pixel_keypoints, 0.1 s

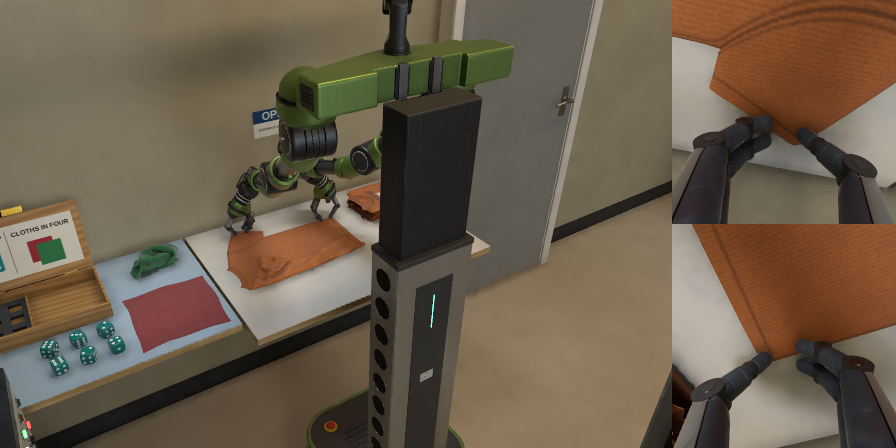R -42 -32 2296, 1 85 52, -96 15 -23, 25, tips 0 -22 145, 12 21 146, -12 20 146. L -366 24 2208, -9 71 70, -80 37 -48, 26, tips 0 22 145, 12 -21 146, -12 -21 146. Base. Camera 1981, -1 -85 -52

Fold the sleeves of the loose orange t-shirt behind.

R487448500490487499486488502t500524489i500481493m500482493 L403474501401510503406507498t500477490i500517494m500517494 B500500500
